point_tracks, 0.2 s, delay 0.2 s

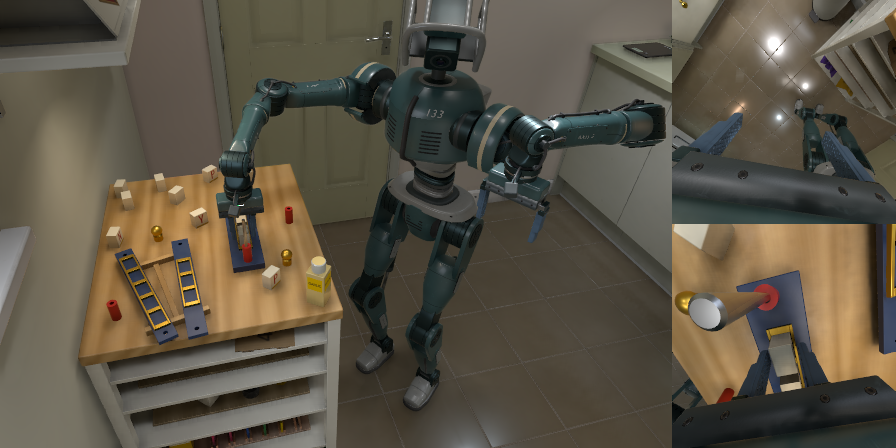R -241 23 1296, -2 78 62, -96 14 -22, 39. L 363 -1 1058, -2 79 61, -73 -42 53, 110. Base. Camera 1845, 2 -79 -61
0: (238.2, 194.1, 1.221)
1: (253.9, 230.2, 1.302)
2: (231.2, 233.5, 1.289)
10: (519.0, 174.6, 0.985)
11: (478.2, 210.0, 1.092)
12: (534.1, 236.0, 1.023)
base: (0.000, 0.000, 0.000)

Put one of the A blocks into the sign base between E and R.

0: (233.5, 180.3, 1.209)
1: (251.2, 217.3, 1.290)
2: (225.2, 221.0, 1.276)
